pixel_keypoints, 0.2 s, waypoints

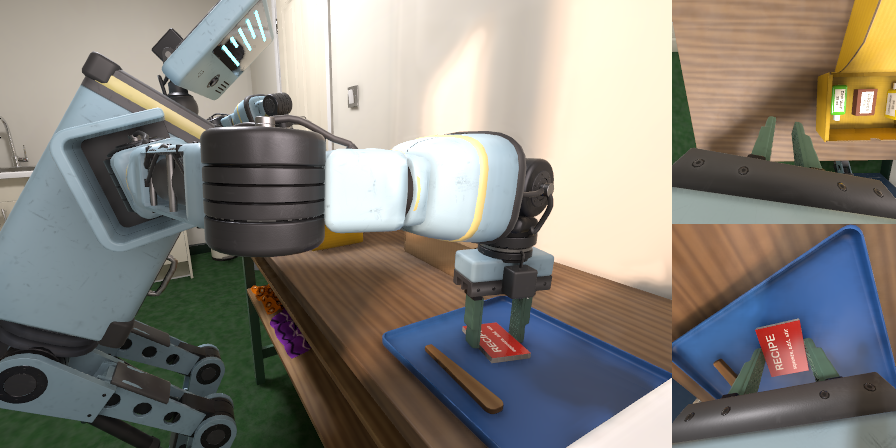R 221 154 469, 2 97 26, 99 -6 14, 55. L -145 -186 1135, 19 92 33, 20 29 -93, 24. Base. Camera 297, -3 -96 -26

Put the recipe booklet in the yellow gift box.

R668506478636635481683627480 L448363500
